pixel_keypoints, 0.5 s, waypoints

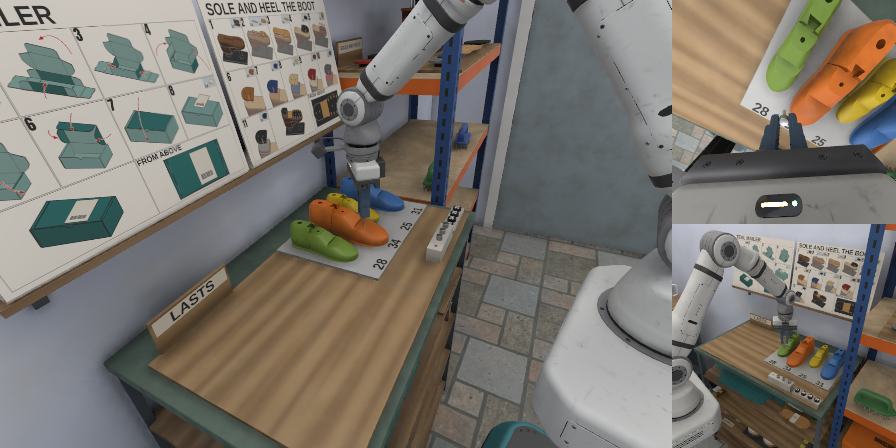R 61 -32 773, 7 86 51, -14 -50 86, 13. Base. Camera 501, -7 -86 -51

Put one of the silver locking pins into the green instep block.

R477406535480483541484477524 B500500500
